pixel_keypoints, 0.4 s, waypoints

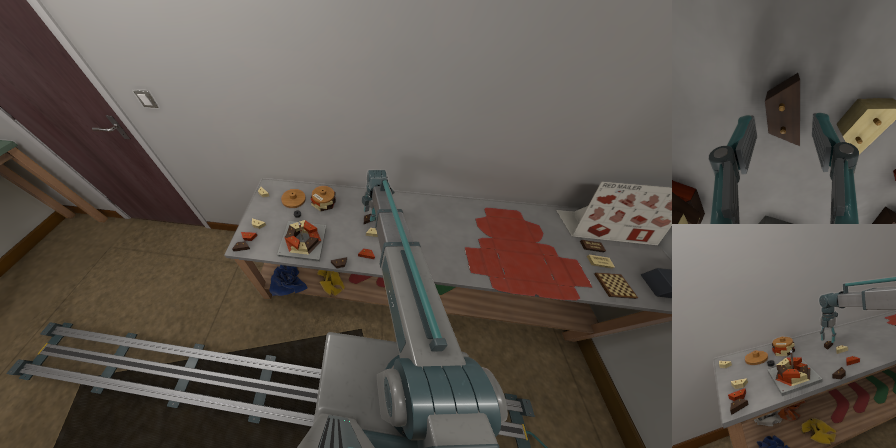R 165 -50 1100, 0 60 80, 39 74 -55, 51. Base. Camera 899, 0 -60 -80

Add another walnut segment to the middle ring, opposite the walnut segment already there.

R535465525530486512533492533
